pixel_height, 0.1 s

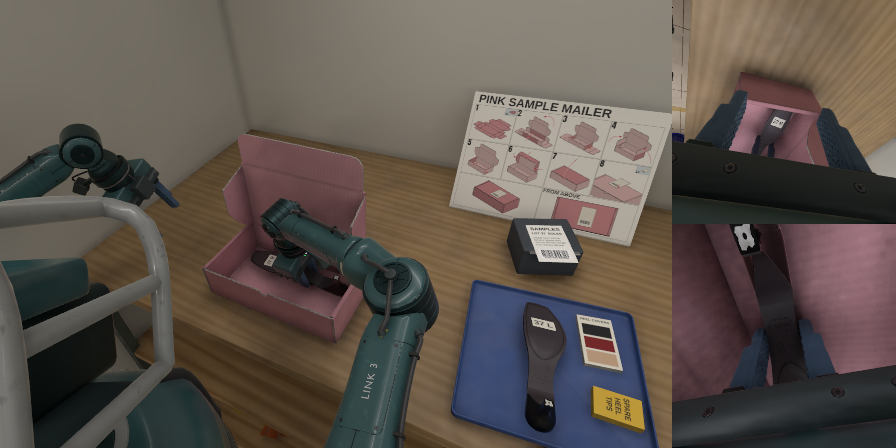R -104 667 621, 12 97 22, -45 25 -86, 30. L -392 510 653, 30 93 19, 25 -27 93, 70. Base. Camera 695, -4 64 76, 100 6 0

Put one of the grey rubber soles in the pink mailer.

R308274027500500500491 L163217185 B500500500
